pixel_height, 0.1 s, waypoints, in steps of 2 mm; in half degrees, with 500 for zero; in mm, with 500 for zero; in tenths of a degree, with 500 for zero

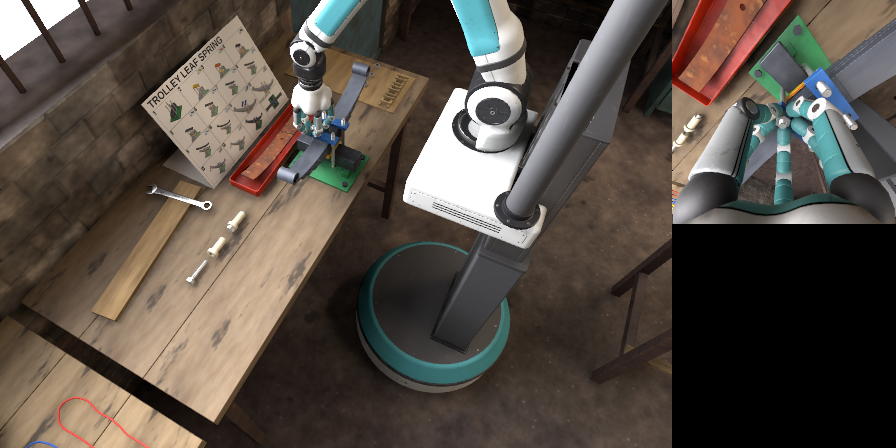R -63 905 880, 0 100 0, 81 0 -58, 19, tips 0 -17 147, 17 -6 147, 10 14 147, -11 15 147, -17 -6 147. Base. Camera 1923, 0 85 53, 100 0 0

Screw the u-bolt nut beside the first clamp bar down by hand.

R313126509500502501494t500502500i497501498m498497498r502498498l504502497 B500500500
